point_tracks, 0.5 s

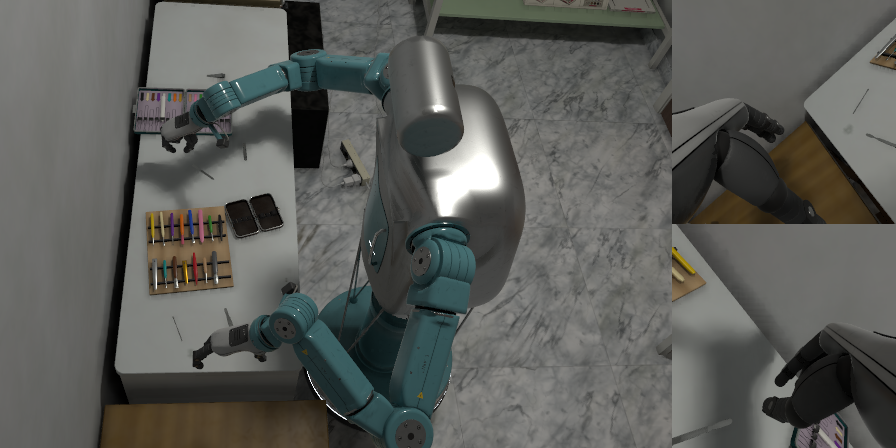R -388 -186 1728, -14 40 90, -99 2 -17, 8, tips 15 31 124, 15 63 125, 6 44 74. L -201 258 1340, -13 56 82, 99 0 15, 96, tips 15 12 123, 21 -106 124, 4 -106 125. Base. Camera 1598, 13 -56 -82
0: (175.6, 122.2, 1.619)
1: (184.3, 148.0, 1.730)
2: (172.9, 148.0, 1.725)
3: (0.015, 0.031, 0.124)
4: (0.015, 0.063, 0.125)
5: (0.006, 0.044, 0.074)
10: (230.8, 329.7, 1.243)
11: (260.6, 356.3, 1.349)
12: (199.7, 358.0, 1.331)
13: (0.015, 0.012, 0.123)
14: (0.021, -0.106, 0.124)
15: (0.004, -0.106, 0.125)
base: (0.000, 0.000, 0.000)

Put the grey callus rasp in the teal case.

0: (189.4, 159.4, 1.560)
1: (197.7, 186.6, 1.667)
2: (185.8, 187.0, 1.662)
4: (0.015, 0.062, 0.125)
10: (230.8, 329.7, 1.243)
11: (260.6, 356.3, 1.349)
12: (199.7, 357.9, 1.331)
